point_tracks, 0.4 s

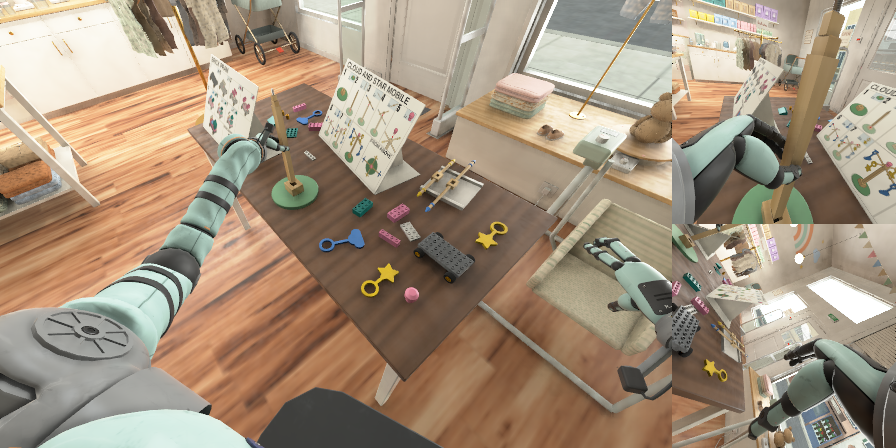R 429 83 435, 32 5 95, -23 -97 12, 81, tips 13 -10 103, 18 89 104, 3 90 105. L -153 -226 785, 67 -3 74, 62 57 -54, 17, tips 13 -24 104, 18 -54 105, 4 -54 104. Base. Head 26 43. Camera 639, -6 -64 -77
0: (665.4, 288.9, 0.321)
1: (613.7, 306.6, 0.429)
2: (592.0, 244.4, 0.441)
3: (0.013, -0.010, 0.103)
4: (0.018, 0.089, 0.104)
5: (0.003, 0.090, 0.105)
10: (244.0, 136.6, 0.696)
11: (285.5, 147.8, 0.775)
12: (278.8, 142.4, 0.795)
13: (0.013, -0.024, 0.104)
14: (0.018, -0.054, 0.105)
15: (0.004, -0.054, 0.104)
base: (0.000, 0.000, 0.000)
head: (0.458, 0.758)

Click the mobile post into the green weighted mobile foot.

0: (665.2, 288.8, 0.321)
1: (613.7, 306.5, 0.429)
2: (591.9, 244.4, 0.441)
10: (244.9, 140.2, 0.703)
11: (284.8, 149.1, 0.785)
12: (280.8, 145.9, 0.797)
13: (0.013, -0.036, 0.100)
14: (0.017, -0.047, 0.103)
15: (0.004, -0.049, 0.102)
